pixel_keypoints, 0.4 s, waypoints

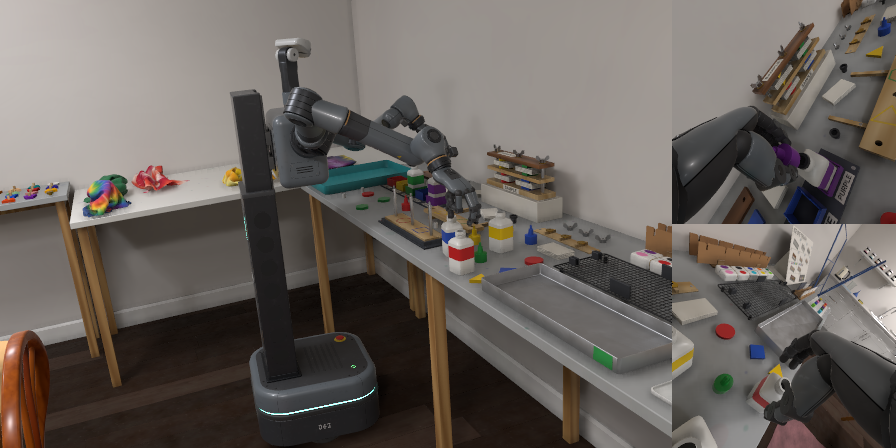R 338 -20 1729, 10 95 30, 53 20 -82, 66, tips 16 5 124, 27 88 125, 6 88 125, -13 40 66. L 363 -236 2352, 9 95 29, -98 4 19, 28, tips 17 -25 124, 26 -69 125, 6 -70 125, -14 -43 57. Base. Camera 669, -10 -95 -29

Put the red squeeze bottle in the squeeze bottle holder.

R620430488611490491633501485t500500500i500500500m500500500r500500499 L596354500593403499602402501t501490498i500506499m500505498r500500500 B500500500
